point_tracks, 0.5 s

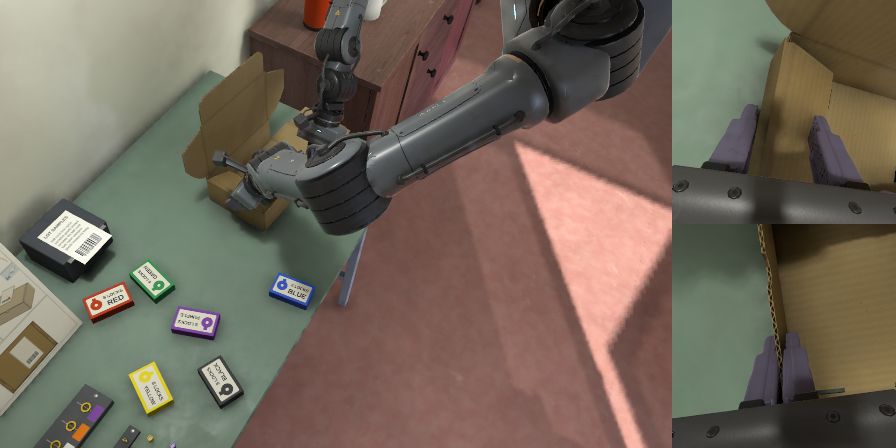R -59 -121 1313, -29 84 46, -85 -44 28, 7. L -203 -64 1219, -43 14 89, 52 -77 37, 50. Base. Camera 1830, 11 -57 -82
0: (324.0, 122.0, 1.258)
1: (314.4, 172.7, 1.309)
2: (304.4, 167.8, 1.317)
10: (257.5, 181.5, 1.112)
11: (249.3, 180.7, 1.232)
12: (230.3, 205.5, 1.206)
base: (0.000, 0.000, 0.000)

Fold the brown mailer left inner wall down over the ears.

0: (324.1, 122.2, 1.258)
1: (314.4, 172.6, 1.310)
2: (306.9, 169.2, 1.315)
10: (259.2, 181.4, 1.149)
11: (239.0, 192.0, 1.255)
12: (226.2, 205.1, 1.229)
